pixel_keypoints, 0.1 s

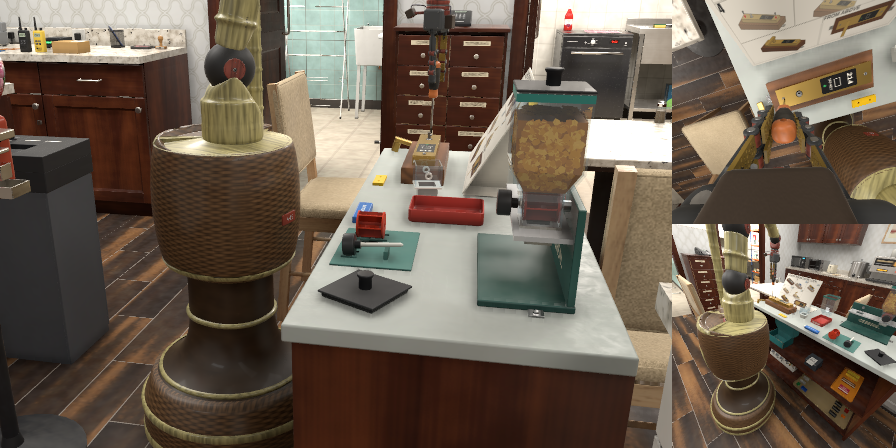R 278 -420 1923, 0 94 33, -44 30 -85, 31. Base. Camera 1241, 0 -94 -33

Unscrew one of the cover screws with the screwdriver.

R599211500599277492594277508 B500500500
